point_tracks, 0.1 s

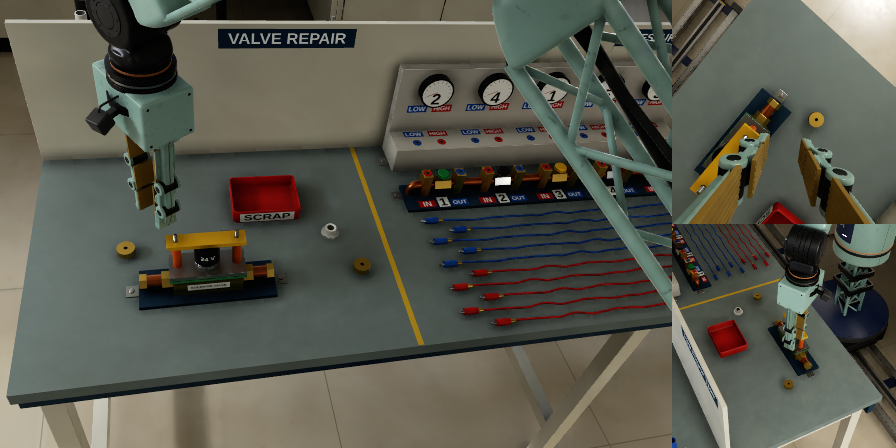R -286 -32 995, -13 68 72, -69 -58 42, 42. Camera 876, 12 -69 -71
0: (148.5, 144.1, 0.909)
1: (165.7, 213.9, 0.982)
2: (143.3, 191.8, 1.008)

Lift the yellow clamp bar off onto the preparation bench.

0: (177.5, 145.5, 0.892)
1: (188.1, 219.3, 0.959)
2: (176.0, 193.1, 0.995)
